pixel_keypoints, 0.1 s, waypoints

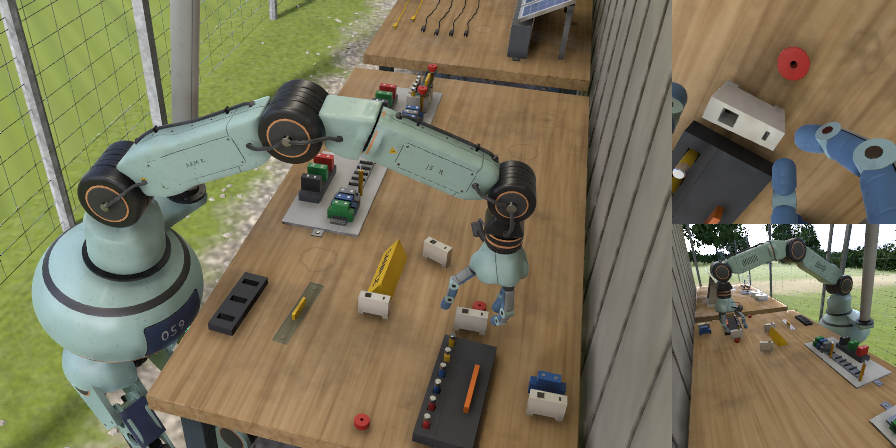R 271 151 1263, 0 80 60, 97 15 -20, 60, tips 0 -79 146, 15 9 147, -15 9 147. Base. Camera 935, 0 -80 -60

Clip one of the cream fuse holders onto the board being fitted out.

R661559508628632508676643507t500500500i500500500m500500499 B500500500
